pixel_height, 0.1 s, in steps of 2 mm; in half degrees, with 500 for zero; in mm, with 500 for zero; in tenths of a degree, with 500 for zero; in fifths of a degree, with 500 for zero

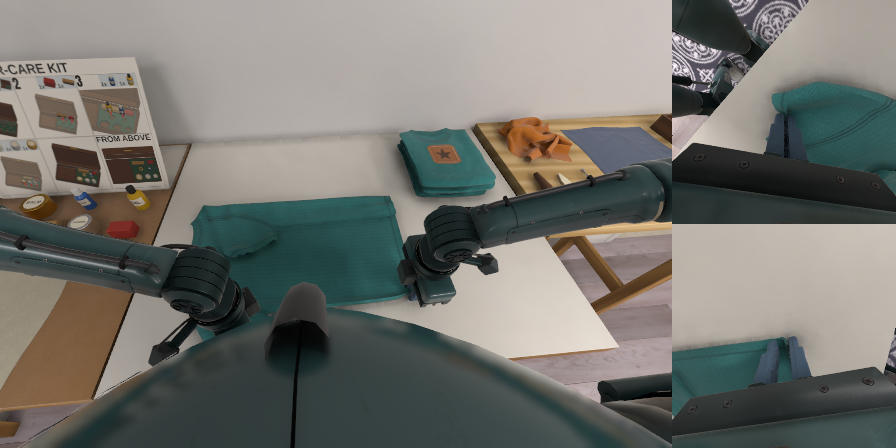R 150 506 238, -2 100 8, 14 9 -99, 16. L -162 505 151, 0 100 0, -62 0 79, 3. Base. Head -6 52. Camera 1300, 0 78 62, 100 0 0

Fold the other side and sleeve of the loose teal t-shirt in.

R411287396501500500497 L243334397500500500499 B500500500
